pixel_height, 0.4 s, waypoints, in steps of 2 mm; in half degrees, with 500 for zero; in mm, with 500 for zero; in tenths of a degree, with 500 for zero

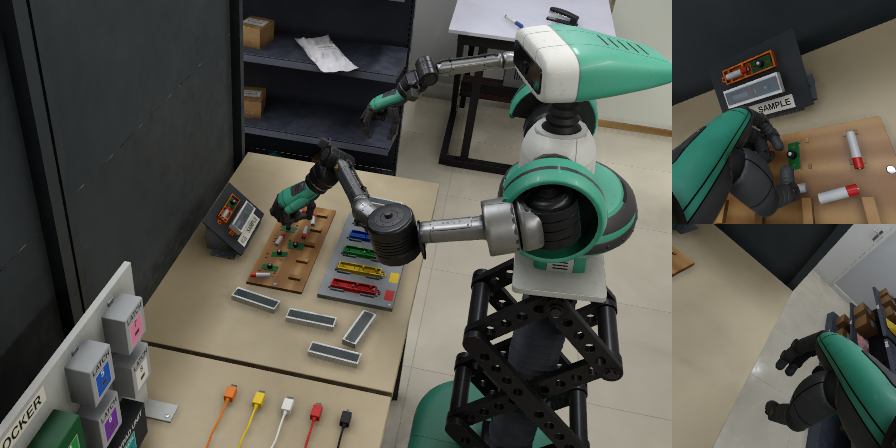R 176 990 1849, 0 100 0, -97 0 23, 40, tips 15 20 125, 24 75 126, 7 75 125, -10 41 66, -21 39 60. L -45 1071 1525, 5 99 14, 99 -6 12, 10, tips 18 -29 106, 17 -65 108, 7 -43 74, -10 -40 66, -21 -39 59. Base. Camera 1946, 3 57 82, 100 -6 0

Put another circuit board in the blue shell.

R379133478500500500500t500500500i500500500m500499501r500500500l500500500 L287224434502492500501t500500500i501501500m500500500r500500499l500500500 B500500500
